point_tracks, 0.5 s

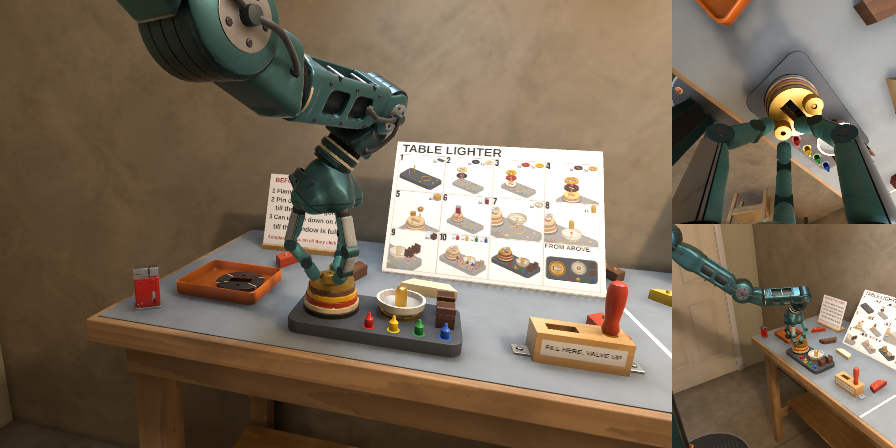R -9 67 608, 3 97 25, 100 -4 5, 28, tips 0 -22 152, 19 11 152, -19 11 152. Base. Camera 300, 4 -97 -24
0: (325.9, 187.8, 0.578)
1: (312.4, 269.7, 0.606)
2: (345.1, 268.2, 0.609)
3: (0.000, -0.022, 0.152)
4: (0.019, 0.011, 0.152)
5: (-0.019, 0.011, 0.152)
base: (0.000, 0.000, 0.000)

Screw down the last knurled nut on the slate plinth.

0: (329.2, 188.0, 0.571)
1: (322.0, 274.7, 0.586)
2: (333.7, 262.3, 0.629)
4: (0.019, 0.012, 0.152)
